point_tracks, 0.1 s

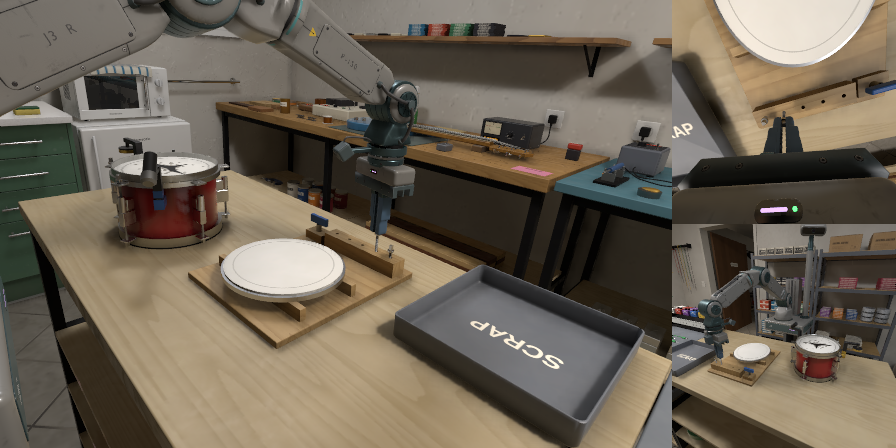R 79 4 772, -6 93 36, -54 -34 77, 5. Base. Camera 381, 6 -93 -37
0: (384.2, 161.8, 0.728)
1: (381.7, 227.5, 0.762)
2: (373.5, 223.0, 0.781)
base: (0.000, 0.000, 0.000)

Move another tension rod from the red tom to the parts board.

0: (383.4, 169.7, 0.733)
1: (380.2, 234.1, 0.769)
2: (373.6, 230.3, 0.785)
